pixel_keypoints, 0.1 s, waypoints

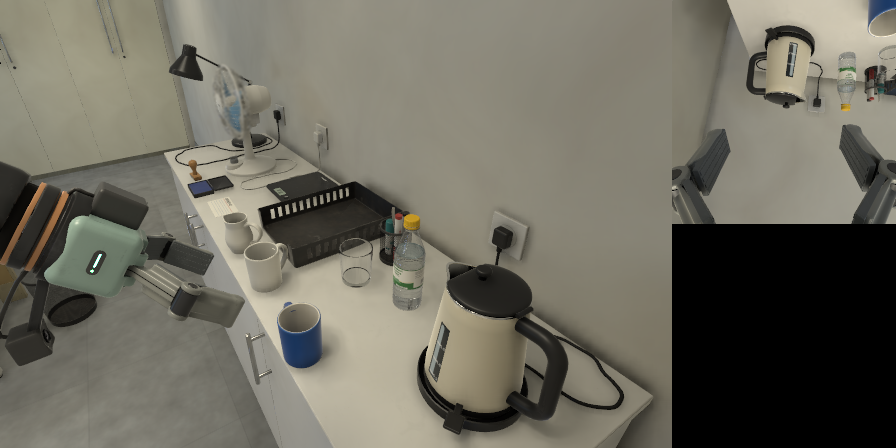R -108 58 368, 73 38 57, -50 -29 82, 96. Base. Camera 596, -4 -86 -51

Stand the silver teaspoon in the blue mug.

hold
